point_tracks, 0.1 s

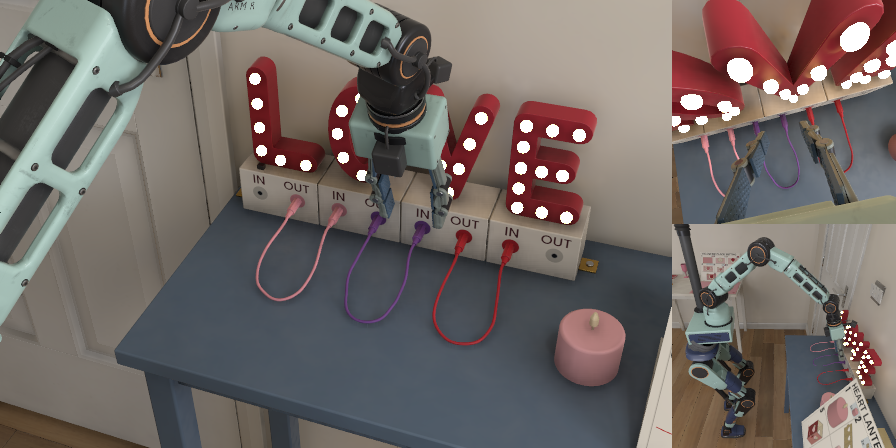R 94 -22 1175, 15 55 82, 93 20 -31, 55. Camera 817, -3 -78 -62
0: (401.7, 144.2, 1.076)
1: (382.1, 199.1, 1.186)
2: (440.7, 210.7, 1.163)

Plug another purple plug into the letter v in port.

0: (372.3, 134.6, 1.033)
1: (351.3, 193.4, 1.146)
2: (431.5, 205.5, 1.111)
